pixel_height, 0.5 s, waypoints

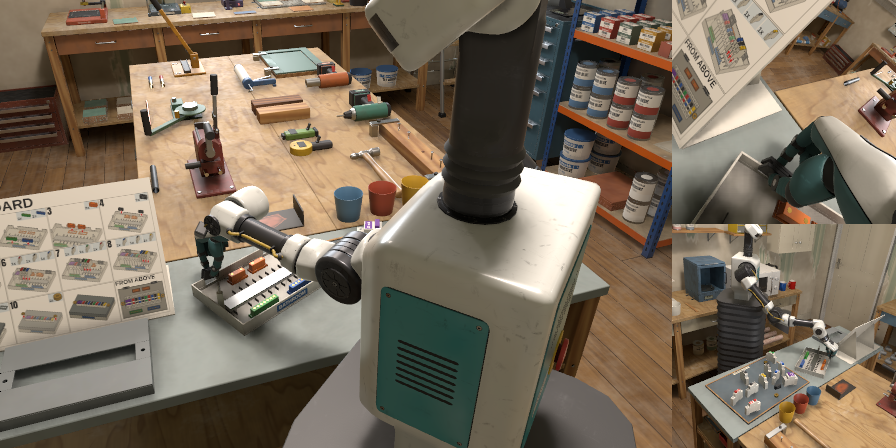R -292 764 1027, -9 99 -6, -75 -3 66, 2, tips 18 35 124, 17 58 126, 6 45 62, -10 43 56, -22 41 51. Base. Camera 812, 0 53 85, 100 1 0

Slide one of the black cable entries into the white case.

R209270042508500493498t499514495i502486495m500500500r500500500l500500500 B500500500
